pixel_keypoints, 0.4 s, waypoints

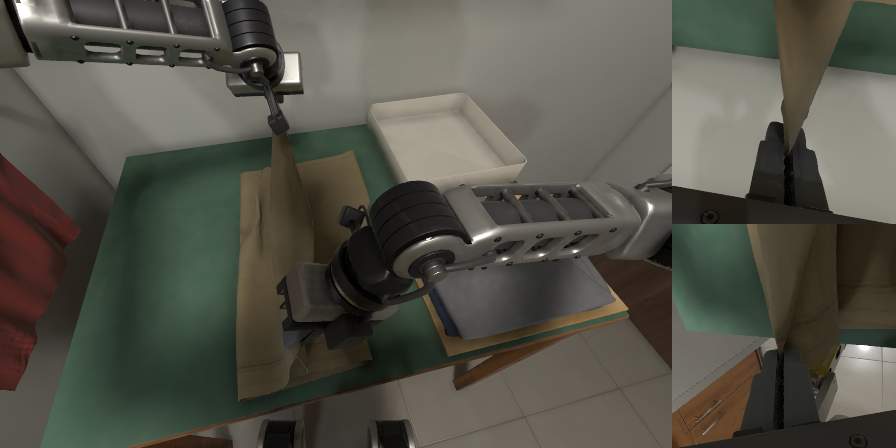R -47 134 357, -53 62 58, 81 16 56, 3. L -112 -238 557, -4 -9 99, -100 6 -4, 3. Base. Head 0 53. Camera 1275, 0 -61 -79

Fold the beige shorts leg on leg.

R487583427431664455447663448 L403231425414285441425284442 B500500500 E501499
